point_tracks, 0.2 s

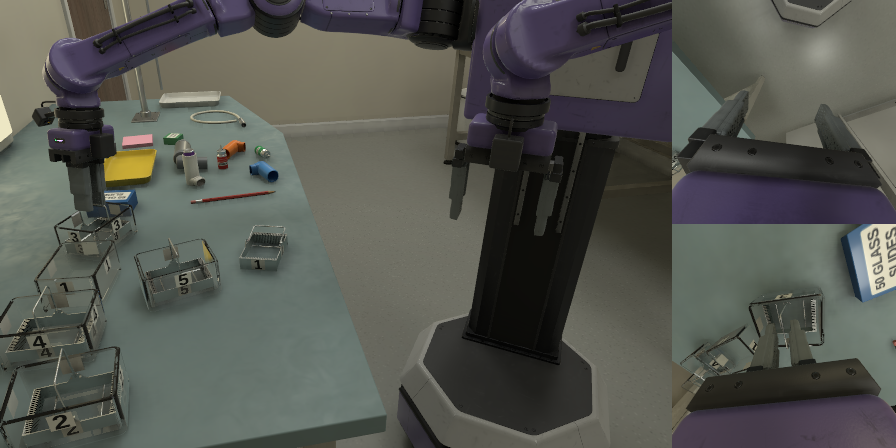R -411 -38 806, -5 95 32, 23 -30 93, 20. L 208 -12 622, 0 88 47, 91 20 -36, 94. Camera 431, 0 -88 -47
0: (80.7, 127.7, 0.768)
1: (80.5, 203.3, 0.788)
2: (97.2, 197.3, 0.824)
10: (512.6, 122.7, 0.565)
11: (543.5, 222.4, 0.602)
12: (452.0, 205.8, 0.643)

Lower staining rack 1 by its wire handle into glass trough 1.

0: (81.1, 120.6, 0.766)
1: (80.8, 196.6, 0.785)
2: (97.5, 190.9, 0.822)
10: (512.8, 122.7, 0.565)
11: (543.6, 222.5, 0.602)
12: (452.2, 205.8, 0.643)
